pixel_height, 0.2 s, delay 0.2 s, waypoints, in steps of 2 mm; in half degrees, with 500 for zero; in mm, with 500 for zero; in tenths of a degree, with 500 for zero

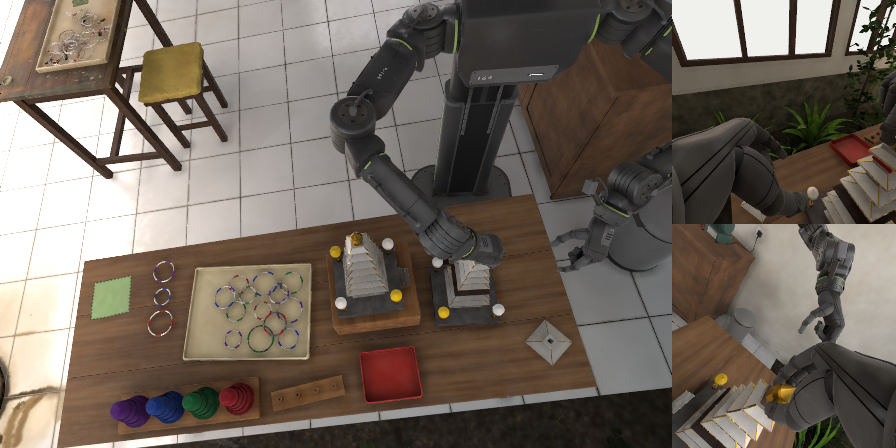R 186 947 339, -1 100 0, 99 1 10, 18, tips 15 25 104, 20 54 105, 5 56 105, -9 36 47, -19 36 43. L 352 957 331, -64 77 -2, -3 0 100, 29, tips 12 -11 105, 12 -67 106, 6 -37 62, -8 -34 55, -18 -33 50. Base. Camera 2073, -12 90 41, 99 14 0

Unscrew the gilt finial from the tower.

R479254563502453499498t501500500i500501500m500501500r500500500l501499500 L558255558500500500499t500500500i500500500m500500499r500500500l500500499 B500500500
